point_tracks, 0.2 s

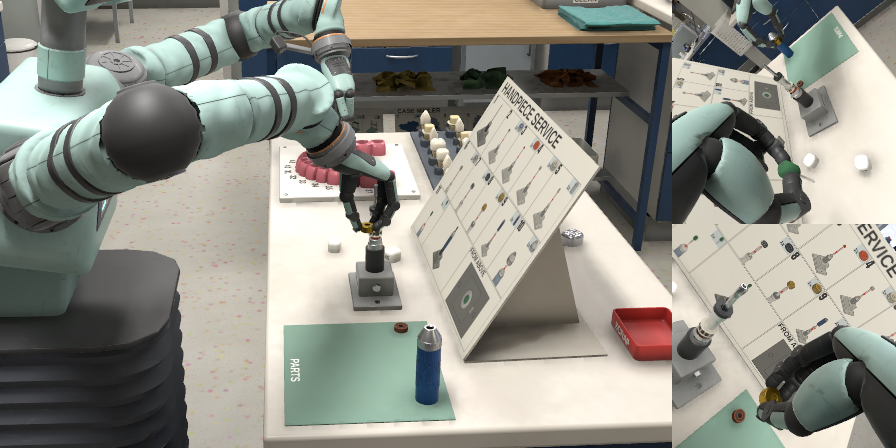R 41 -2 1217, 0 92 40, 95 -12 29, 11, tips 13 27 105, 20 51 105, 5 50 105. L 3 -152 1476, 0 92 40, -40 -37 84, 4, tips 15 -27 90, 16 -48 92, 5 -38 54. Base. Camera 642, 0 -91 -40
0: (367.1, 134.6, 1.169)
1: (354.8, 222.6, 1.212)
2: (376.8, 219.8, 1.221)
3: (0.013, 0.027, 0.105)
4: (0.020, 0.051, 0.105)
5: (0.005, 0.050, 0.105)
10: (336.5, 54.7, 1.428)
11: (333.9, 126.5, 1.486)
12: (339.8, 130.6, 1.466)
13: (0.015, -0.027, 0.090)
14: (0.016, -0.048, 0.092)
15: (0.005, -0.038, 0.054)
base: (0.000, 0.000, 0.000)

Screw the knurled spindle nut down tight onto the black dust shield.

0: (371.3, 103.6, 1.188)
1: (363.2, 190.8, 1.233)
2: (376.6, 188.6, 1.241)
3: (0.014, 0.037, 0.102)
4: (0.019, 0.047, 0.104)
5: (0.005, 0.045, 0.103)
10: (336.3, 54.6, 1.428)
11: (334.2, 126.7, 1.484)
12: (339.2, 130.2, 1.467)
13: (0.015, -0.030, 0.089)
14: (0.016, -0.044, 0.089)
15: (0.005, -0.037, 0.054)
